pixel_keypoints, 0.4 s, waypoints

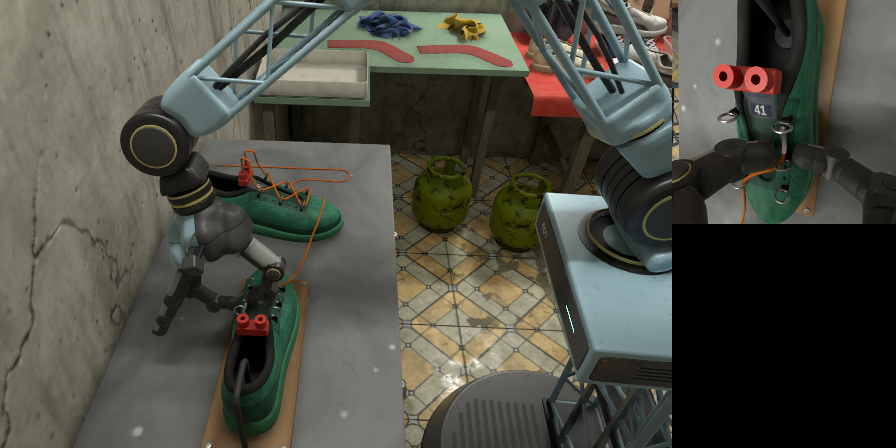R -135 119 797, 29 83 48, -96 23 18, 15, tips 0 -20 158, 30 124 157, 0 18 161, -30 122 159. Camera 701, 1 -76 -65

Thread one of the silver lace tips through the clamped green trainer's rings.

R376521498417616500400622498t500505500i500500500m500495500r500502498
